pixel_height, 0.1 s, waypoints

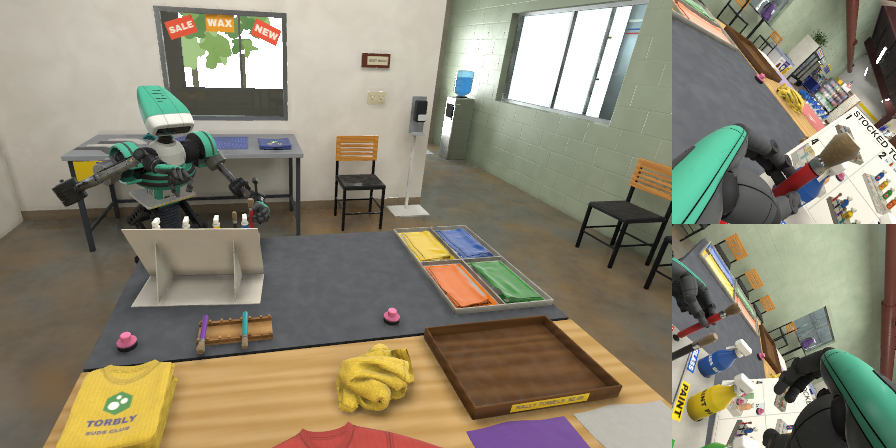R -585 540 1461, 40 78 -49, 89 -45 0, 35, tips 15 22 124, 24 72 125, 7 72 125, -10 40 66, -22 39 60. L -333 671 1526, -40 11 -91, -92 -2 40, 11, tips 16 -35 124, 23 -61 125, 6 -62 126, -10 -43 56, -22 -42 51. Base. Camera 806, 2 41 91, 100 -4 0

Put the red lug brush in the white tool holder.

R182190266500500500499t500501500i500500500m500499500r500500500l501500500 L251218130500501500489t501489497i499507498m499504499r500500500l500500500 B500500500
